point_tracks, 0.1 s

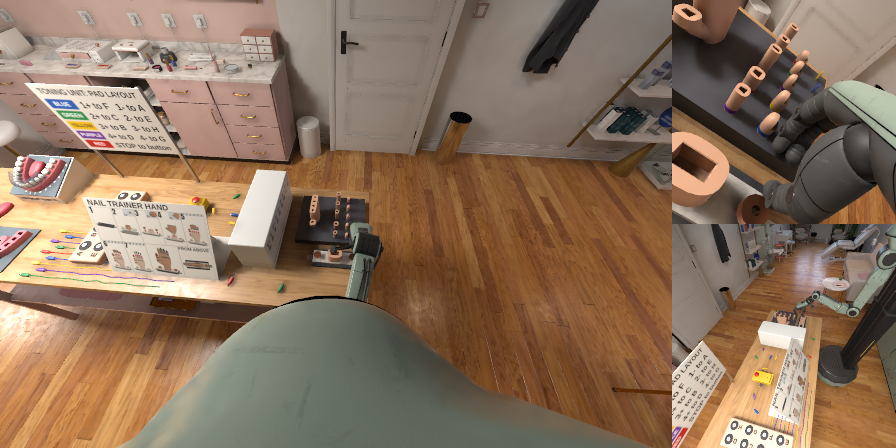R 76 87 947, -1 56 83, 8 -83 56, 33, tips 21 36 147, 31 89 150, 10 88 150, -14 48 79. Base. Head -6 55. Camera 1722, 0 -57 -82
0: (356.9, 228.7, 0.847)
1: (354.1, 251.2, 0.932)
2: (354.6, 239.3, 0.962)
3: (0.021, 0.036, 0.147)
4: (0.031, 0.089, 0.150)
5: (0.010, 0.088, 0.150)
6: (-0.014, 0.048, 0.079)
base: (0.000, 0.000, 0.000)
head: (-0.104, 0.960)

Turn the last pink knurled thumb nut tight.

0: (358.6, 231.6, 0.847)
1: (355.8, 255.3, 0.927)
2: (356.4, 241.2, 0.963)
3: (0.015, 0.028, 0.148)
4: (0.032, 0.092, 0.151)
5: (0.009, 0.090, 0.151)
head: (-0.106, 0.959)
